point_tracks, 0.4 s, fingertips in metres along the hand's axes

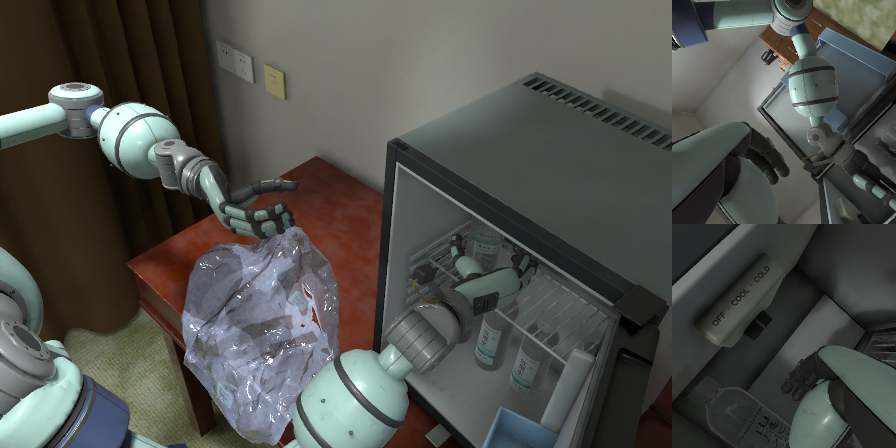R 227 29 862, 12 -58 80, 99 7 -9, 75, tips 15 2 124, 21 92 125, 4 92 126, -13 92 122. L -71 -30 838, 98 -10 -17, 4 -73 69, 52, tips 15 -13 124, 21 -80 125, 4 -81 125, -12 -81 122. Camera 971, 0 -75 -66
0: (496.0, 297.9, 0.766)
1: (455.0, 240.0, 0.866)
2: (520.2, 244.8, 0.858)
3 thumb: (0.015, 0.002, 0.124)
4 index: (0.021, 0.092, 0.125)
5 middle: (0.004, 0.092, 0.126)
6 ring: (-0.013, 0.092, 0.122)
10: (207.8, 211.2, 0.858)
11: (288.4, 185.2, 0.862)
12: (283.5, 220.3, 0.813)
13 thumb: (0.015, -0.013, 0.124)
14 index: (0.021, -0.080, 0.125)
15 middle: (0.004, -0.081, 0.125)
16 ring: (-0.012, -0.081, 0.122)

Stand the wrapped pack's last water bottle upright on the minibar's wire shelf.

0: (452.5, 329.6, 0.726)
1: (414.6, 265.1, 0.827)
2: (482.8, 270.3, 0.818)
6 ring: (-0.013, 0.093, 0.122)
10: (207.2, 211.4, 0.858)
11: (287.9, 185.2, 0.862)
12: (282.9, 220.6, 0.812)
14 index: (0.022, -0.080, 0.125)
